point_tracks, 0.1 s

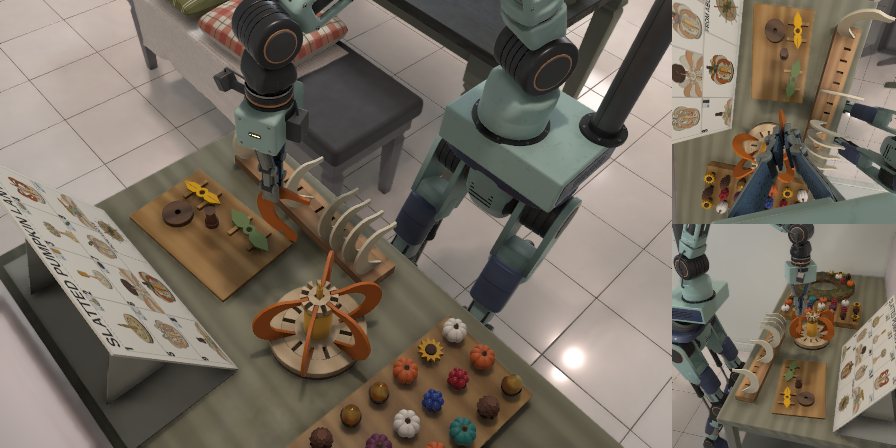R -98 -57 930, -6 61 79, 37 -72 59, 4. Base. Camera 939, 6 -61 -79
0: (270.1, 129.7, 0.835)
1: (268.9, 191.6, 0.923)
2: (275.5, 181.0, 0.937)
base: (0.000, 0.000, 0.000)

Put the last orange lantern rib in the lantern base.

0: (273.5, 152.0, 0.823)
1: (271.9, 211.7, 0.911)
2: (279.2, 203.3, 0.923)
